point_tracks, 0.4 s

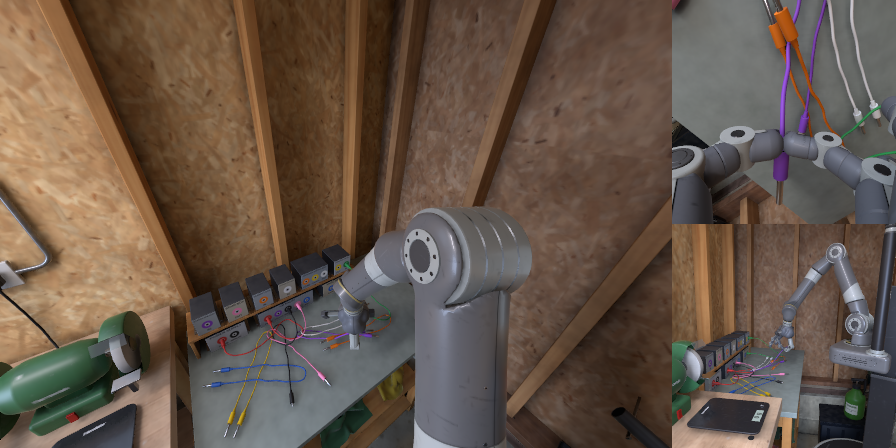R 66 381 796, 8 74 67, 4 -67 74, 0, tips 0 -12 158, 30 94 176, 0 9 160, -30 102 173. Base. Camera 846, 0 -87 -49
0: (352.8, 314.6, 0.715)
1: (353.8, 333.1, 0.788)
2: (353.6, 327.3, 0.803)
3: (0.000, -0.012, 0.158)
4: (0.030, 0.094, 0.176)
5: (0.000, 0.009, 0.160)
6: (-0.030, 0.102, 0.173)
base: (0.000, 0.000, 0.000)

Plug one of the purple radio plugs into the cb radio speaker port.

0: (347.0, 326.0, 0.705)
1: (346.7, 342.8, 0.781)
2: (344.9, 337.0, 0.794)
3: (0.000, -0.005, 0.154)
5: (0.000, -0.003, 0.153)
6: (-0.030, 0.099, 0.174)
